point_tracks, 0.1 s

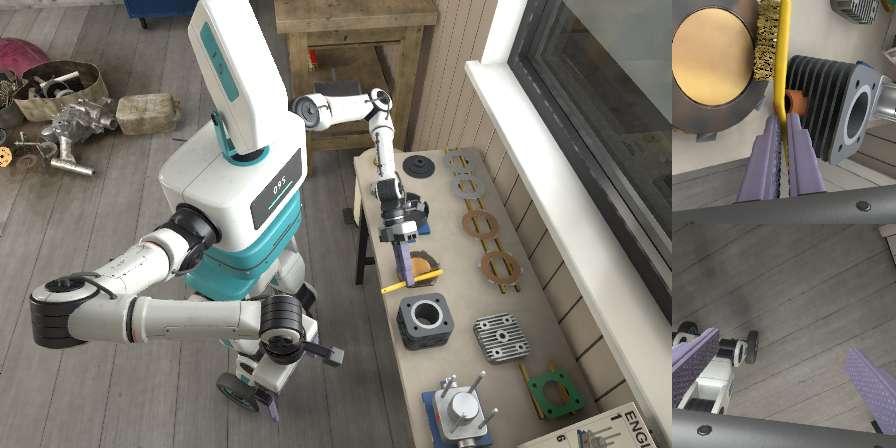R -83 301 885, -1 62 79, -48 69 -55, 128. L 202 160 1310, 22 97 5, 44 -5 -90, 7. Base. Camera 1188, 1 -62 -79
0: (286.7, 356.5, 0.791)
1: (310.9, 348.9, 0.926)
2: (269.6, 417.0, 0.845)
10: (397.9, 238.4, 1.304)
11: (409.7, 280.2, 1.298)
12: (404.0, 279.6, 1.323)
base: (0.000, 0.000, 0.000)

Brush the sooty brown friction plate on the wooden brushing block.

0: (287.0, 356.7, 0.791)
1: (311.1, 349.0, 0.926)
2: (269.8, 417.2, 0.845)
10: (403.2, 239.6, 1.304)
11: (414.0, 281.4, 1.301)
12: (409.8, 280.9, 1.319)
